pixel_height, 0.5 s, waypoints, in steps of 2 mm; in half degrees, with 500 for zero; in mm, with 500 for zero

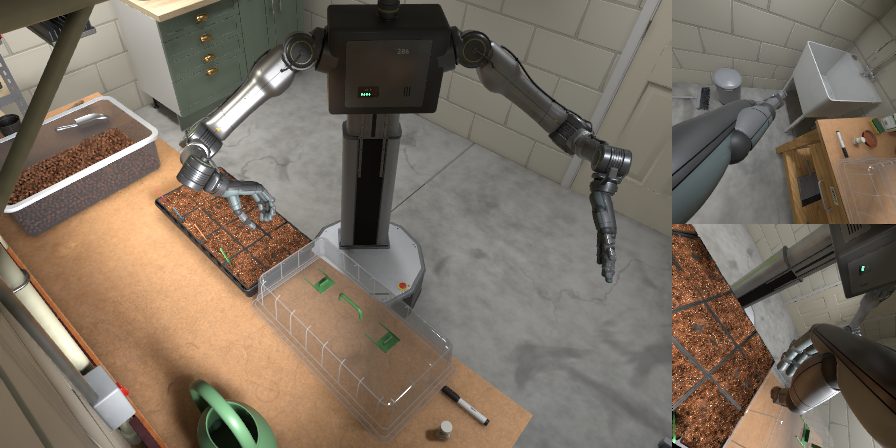R -224 1013 974, 34 88 -32, 63 3 78, 28, tips 18 33 148, 25 78 149, 5 78 149, -14 79 144, -33 82 130. L 624 951 821, -75 58 -32, -62 -45 64, 33, tips 67 -124 89, 31 -166 121, 5 -182 121, -21 -172 116, -48 -146 102. Camera 2075, 1 73 69, 100 -1 0

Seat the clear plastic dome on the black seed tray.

R304259541503513481501t500500500i500500500m500500500r500500500l500500500 L506280552501556521501t500500500i501497496m500500499r500500500
